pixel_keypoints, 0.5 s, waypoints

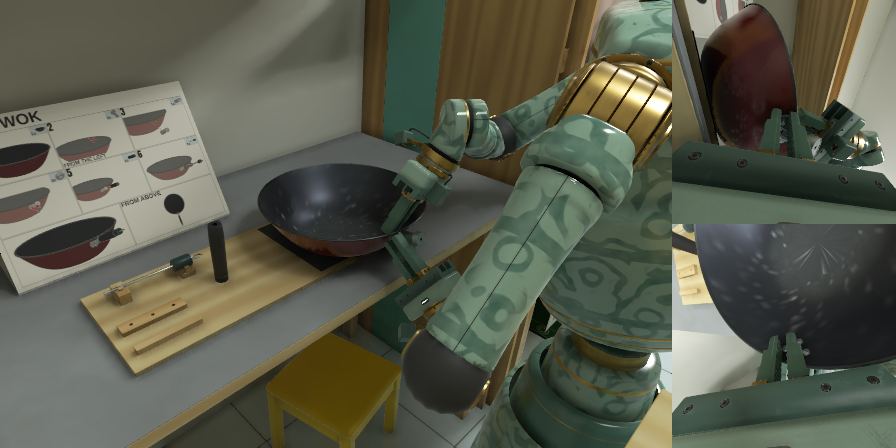R 96 5 870, -52 79 32, 51 -1 86, 9. L 103 35 860, -54 -80 26, 49 -55 -67, 10. Base. Camera 537, 1 -87 -50

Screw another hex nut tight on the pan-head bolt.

R594418500551503502557503497 L599617504560526496557534511 B500500500
